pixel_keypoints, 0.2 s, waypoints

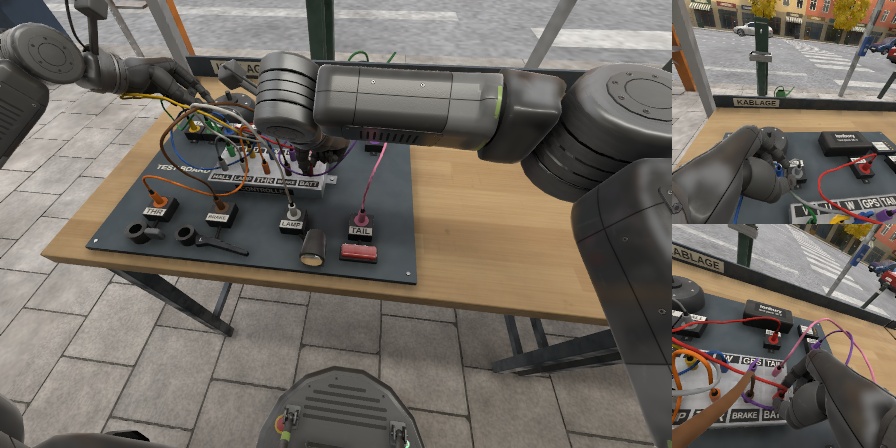R -50 -114 502, -20 50 84, 51 -68 53, 0, tips 16 36 123, 16 57 125, 6 44 71, -10 40 63, -21 39 57. L -263 -245 528, 68 38 63, 7 82 -57, 2, tips 15 -34 125, 16 -59 125, 6 -44 74, -10 -40 66, -21 -39 59. Base. Camera 418, -2 -57 -82

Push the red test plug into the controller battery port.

R483340516471421512476413512t505534482i508465479m500500498r500500498l501501498 L303250500369324497372313504t500500500i500500500m500500500r500501500l499500500 B500500500
